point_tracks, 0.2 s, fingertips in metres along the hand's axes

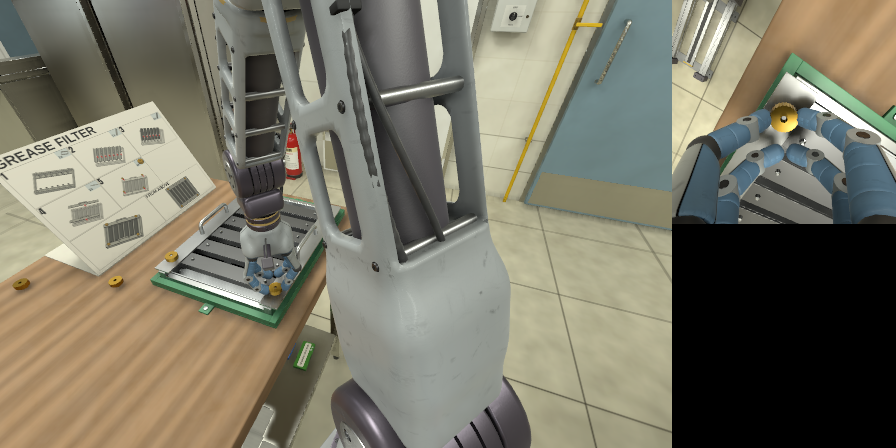R -126 114 624, 0 79 62, -97 15 -19, 21, tips 18 -18 147, 18 19 147, -18 10 144, -18 -8 144. Base. Camera 535, 0 -79 -62
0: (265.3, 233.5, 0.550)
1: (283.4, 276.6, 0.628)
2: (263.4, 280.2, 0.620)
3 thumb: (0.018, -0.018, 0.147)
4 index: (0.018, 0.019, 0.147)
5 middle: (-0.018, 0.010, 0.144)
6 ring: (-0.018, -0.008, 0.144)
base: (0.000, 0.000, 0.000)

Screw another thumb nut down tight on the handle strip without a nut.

0: (270.4, 233.6, 0.550)
1: (283.7, 279.9, 0.621)
2: (272.1, 277.0, 0.627)
3 thumb: (0.018, -0.014, 0.146)
4 index: (0.018, 0.013, 0.146)
5 middle: (-0.018, 0.015, 0.146)
6 ring: (-0.018, -0.013, 0.146)
